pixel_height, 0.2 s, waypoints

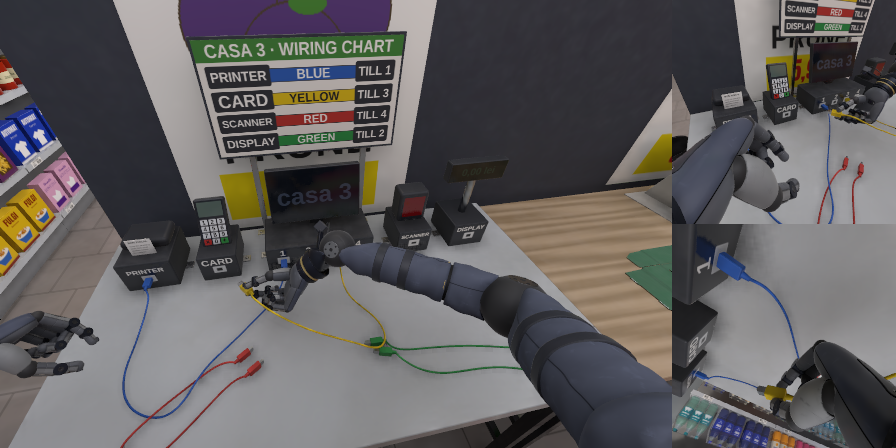R -187 521 400, -99 4 -11, 4 100 -7, 3, tips 15 33 124, 16 57 125, 7 45 63, -10 43 56, -22 42 51. L -406 454 227, 64 76 11, 4 11 -99, 13, tips 14 -27 124, 15 -67 125, 7 -44 74, -10 -40 66, -21 -39 59. Base. Head -12 40. Camera 632, 0 64 77, 100 0 0

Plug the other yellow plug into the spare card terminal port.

R237288098498519497497t502515494i503484494m500500500r500500500l501500500 L080351178500500500501t500500500i500500500m499500500r500500500l500500500
